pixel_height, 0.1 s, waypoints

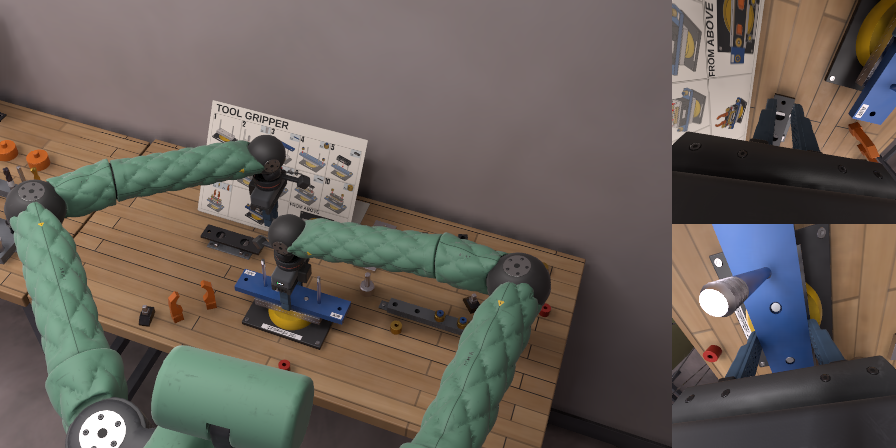R -96 1492 1146, 0 100 0, 36 0 93, 58. L -153 1434 1336, 0 100 0, -34 0 -94, 20. Base. Camera 1566, 0 74 68, 100 0 0

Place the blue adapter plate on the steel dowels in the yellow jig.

R291294074501500500508 L270217131500501500501 B500500500
